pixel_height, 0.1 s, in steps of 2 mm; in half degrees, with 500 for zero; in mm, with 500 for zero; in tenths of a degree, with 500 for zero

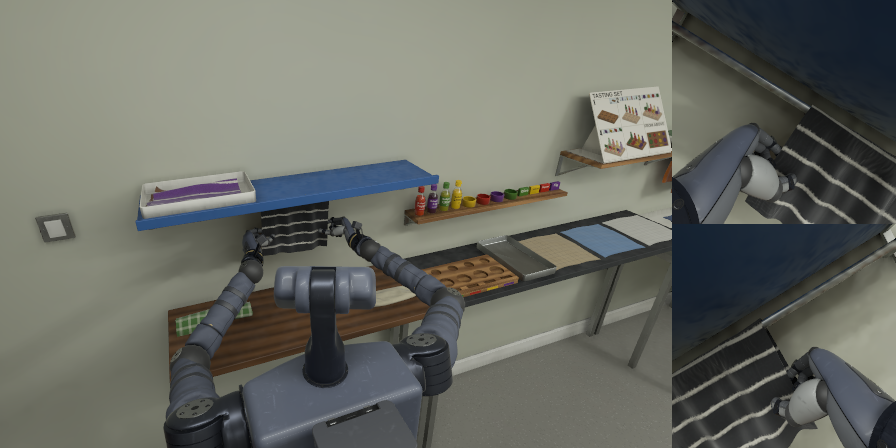R -53 681 1317, -93 19 30, 23 -32 92, 8, tips 15 31 124, 15 64 125, 7 44 74, -10 40 66, -21 39 59. L -238 671 1250, 50 19 85, 79 31 -53, 7, tips 15 -31 125, 16 -63 125, 7 -43 74, -10 -40 66, -21 -39 59. Base. Camera 1816, 0 45 89, 100 1 0

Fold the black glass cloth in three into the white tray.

R322226568500500500495t499504500i500495500m500500500r500500500l500500500 L267233573500500500495t500495500i500504500m500500500r500500500l499500499 B500500500
